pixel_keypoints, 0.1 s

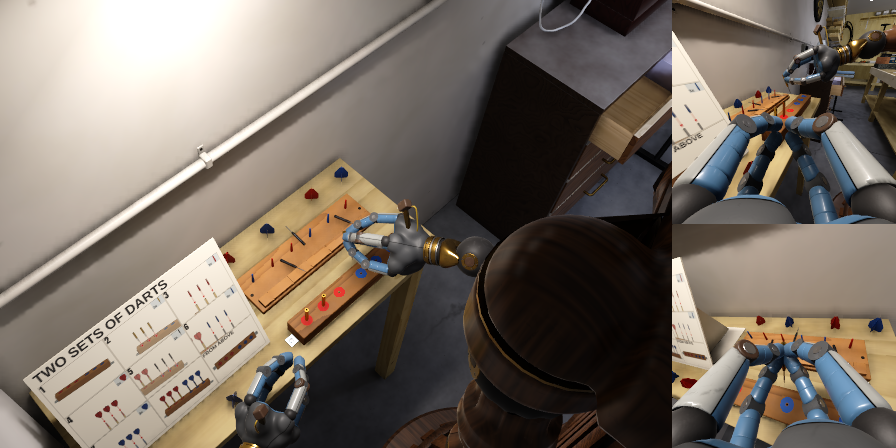R 35 31 1520, -87 -12 48, 46 15 88, 2, tips 0 -11 178, 11 0 178, 1 11 178, -11 -1 178. L -87 283 1388, 35 -77 53, 69 -18 -70, 13, tips 0 16 179, 16 0 179, 0 -17 179, -16 0 179. Base. Camera 1431, 3 -54 -84

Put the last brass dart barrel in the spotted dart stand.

R562567494512539490514540487t500510494i482500489m500483490r517501490 L432790500i500500500 B500500500
